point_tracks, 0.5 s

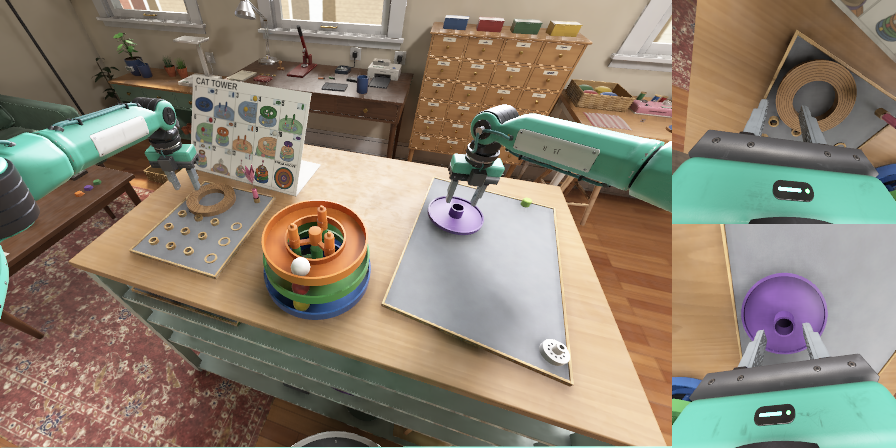R 337 -66 736, -1 70 72, 98 14 -12, 54. L -433 -113 796, -2 70 72, 100 1 1, 46. Base. Camera 560, 0 -70 -71
0: (477.6, 159.7, 0.650)
1: (446.3, 196.5, 0.741)
2: (475.0, 200.0, 0.732)
10: (168.2, 147.0, 0.710)
11: (197.1, 184.2, 0.797)
12: (174.1, 183.9, 0.796)
base: (0.000, 0.000, 0.000)

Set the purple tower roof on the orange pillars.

0: (472.7, 171.0, 0.674)
1: (442.9, 205.3, 0.764)
2: (470.6, 208.8, 0.755)
10: (168.3, 147.0, 0.710)
11: (197.1, 184.2, 0.797)
12: (174.2, 183.9, 0.796)
